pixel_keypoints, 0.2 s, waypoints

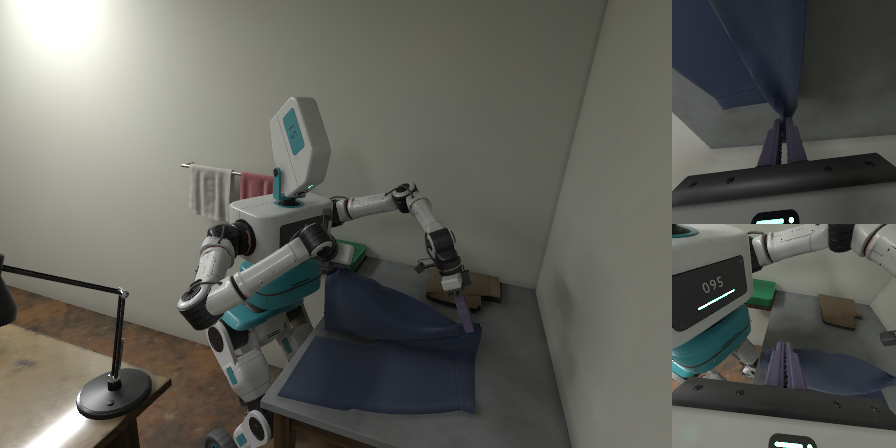R 15 113 1175, 23 30 93, 94 16 -29, 3. L 374 287 1144, 34 93 12, 33 -23 91, 9. Base. Camera 751, 6 -94 -32

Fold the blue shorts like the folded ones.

R486558448491573453502576450 L618601475630658474630664480 B500500500
